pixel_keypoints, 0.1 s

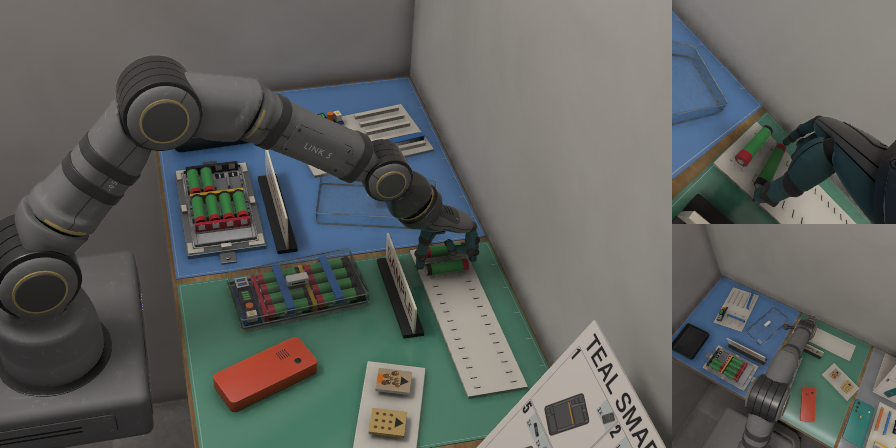R 160 50 1487, -1 75 66, 98 -13 16, 45, tips 13 -1 105, 13 77 105, 6 36 62. Base. Camera 1043, 1 -75 -66

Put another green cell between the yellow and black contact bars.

R617457501594556502624550500t500509499i500494500m500500500 B500500500
